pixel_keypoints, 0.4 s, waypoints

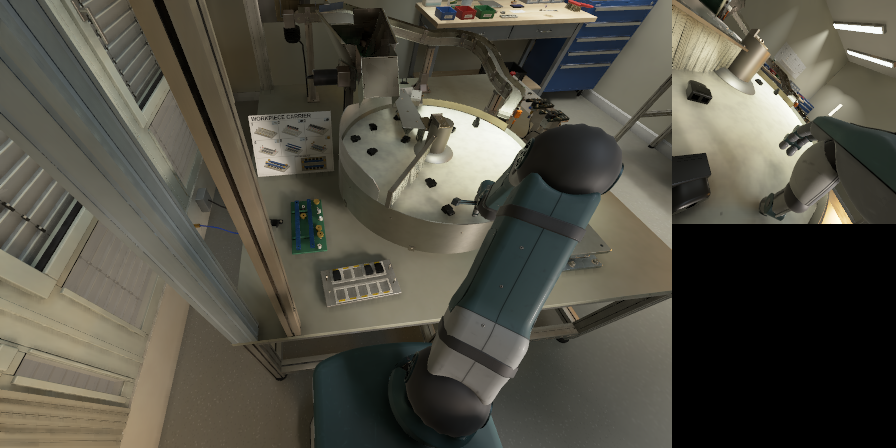R 469 -71 898, 16 37 92, 48 -84 25, 68, tips 11 6 125, 24 89 125, 7 89 125. Base. Camera 919, 0 -62 -78

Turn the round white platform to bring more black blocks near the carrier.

R675437522654481520667447517t504496499i500501500m500501500 B500500500
